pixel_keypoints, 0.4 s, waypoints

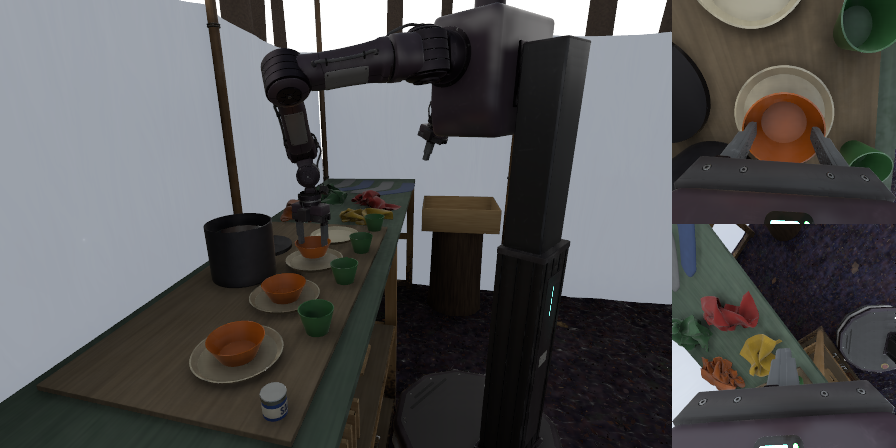R 363 -268 1452, -16 84 51, 64 49 -60, 0. L -71 55 1109, 4 95 30, 84 13 -52, 77. Base. Camera 1266, -4 -95 -30

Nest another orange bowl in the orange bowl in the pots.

R597356500587398500590401500 L465427471484489472454484472 B500500500
